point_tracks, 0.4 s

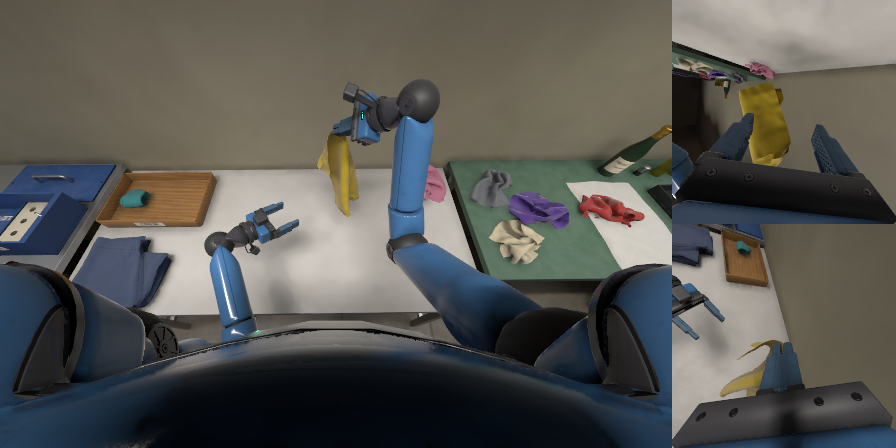R 9 -245 584, -63 -10 77, 9 -99 -5, 2. L -163 -31 751, 73 -40 55, -65 -66 38, 81. Base. Head 0 60. Camera 861, 0 -50 -87
0: (373.7, 117.0, 0.492)
1: (338.0, 133.4, 0.584)
2: (338.8, 124.8, 0.583)
10: (253.0, 228.6, 0.685)
11: (278.1, 204.3, 0.770)
12: (295.2, 223.7, 0.732)
base: (0.000, 0.000, 0.000)
head: (0.001, 1.048)

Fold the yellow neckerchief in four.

0: (366.1, 120.7, 0.494)
1: (334.2, 134.0, 0.591)
2: (335.7, 126.0, 0.590)
10: (254.9, 228.2, 0.674)
11: (277.8, 202.9, 0.759)
12: (295.9, 219.7, 0.727)
